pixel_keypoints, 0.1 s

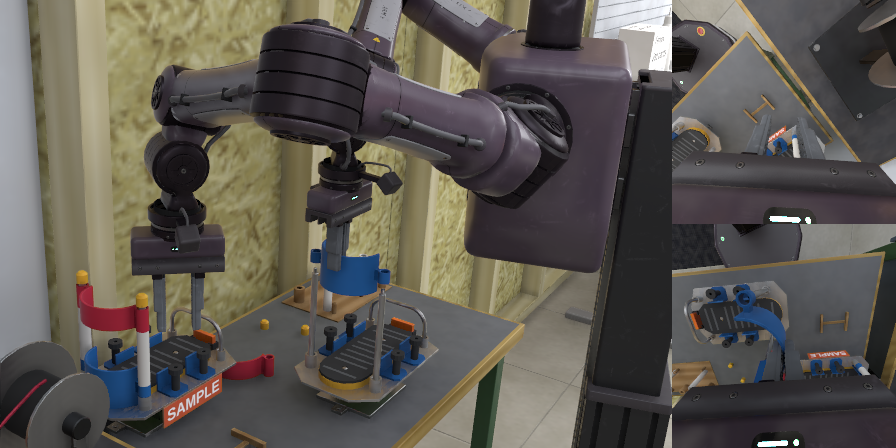R 1 56 1252, -6 94 34, -55 26 -80, 3. L -199 121 1049, -5 94 35, -97 3 -23, 32. Base. Camera 760, 5 -94 -34

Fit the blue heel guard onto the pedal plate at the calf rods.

R504447502502556501496562503 L342509500323642500364639500 B500500500
